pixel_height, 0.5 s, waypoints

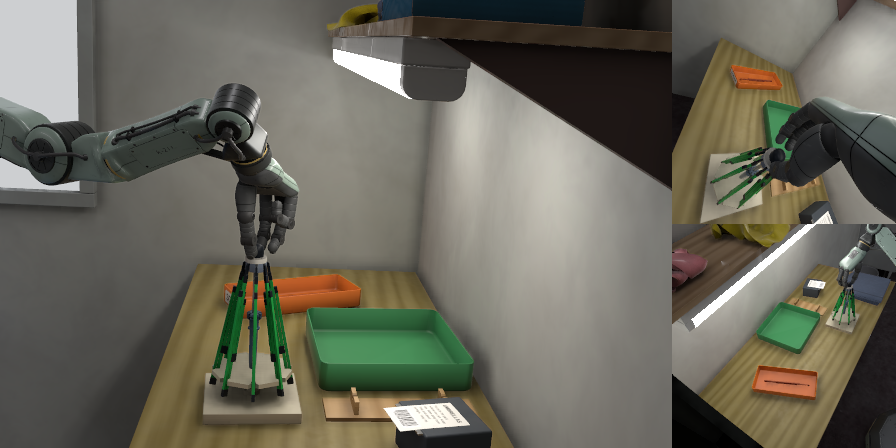R -108 343 1283, 0 100 0, 43 0 90, 31, tips 20 30 149, 31 80 150, 8 79 150, -13 51 69. Base. Camera 634, 1 23 97, 100 -6 0

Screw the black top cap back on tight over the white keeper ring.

R258243290500502500484t502506499i500500500m500500500r500500499 B500500500
